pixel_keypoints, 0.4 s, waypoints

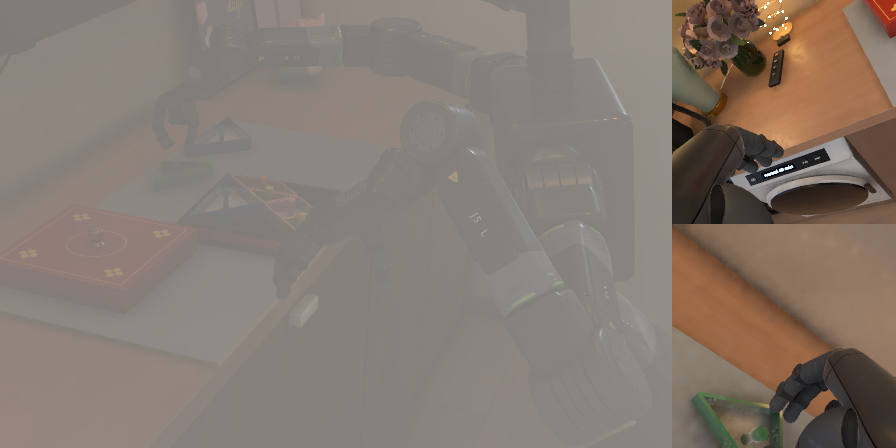R -302 -154 2089, -4 91 42, -92 -19 34, 27, tips 15 26 124, 24 68 125, 6 68 126, -10 40 66, -21 39 59. L 1 69 1267, -4 91 42, 100 6 -4, 96, tips 15 12 123, 21 -106 124, 4 -106 125, -13 -107 122, -28 -104 102. Base. Camera 837, 4 -91 -42

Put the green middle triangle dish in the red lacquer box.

R339289501349382502331376501t500500500i500500501r500500500l500500500 L505444500 B499501501
